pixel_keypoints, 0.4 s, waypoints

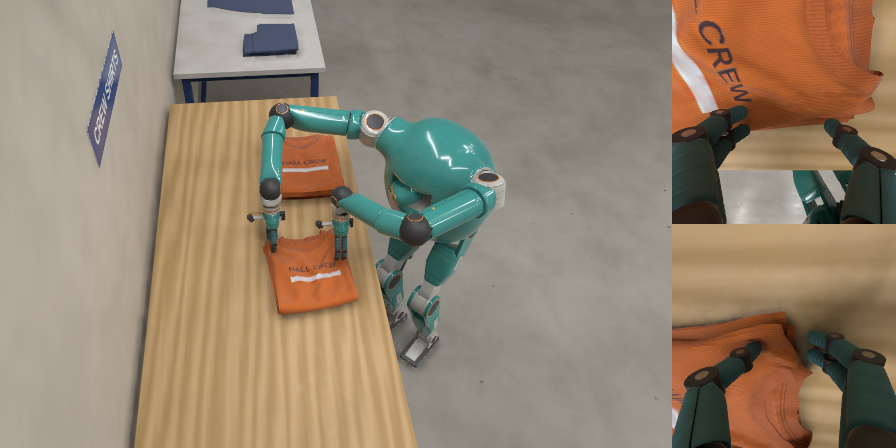R -222 63 2090, -3 75 66, -17 -65 74, 50, tips 0 -34 146, 12 33 146, -12 33 146. L 10 78 2048, -4 70 71, -8 -71 70, 84, tips 0 54 146, 12 -47 147, -12 -46 147. Base. Camera 2375, 3 -70 -72

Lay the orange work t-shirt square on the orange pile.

R435487500437537498436514502t500500500i500501500m500501500 L503490504500515500502540507t500487500i500512500m500512500 B500500500
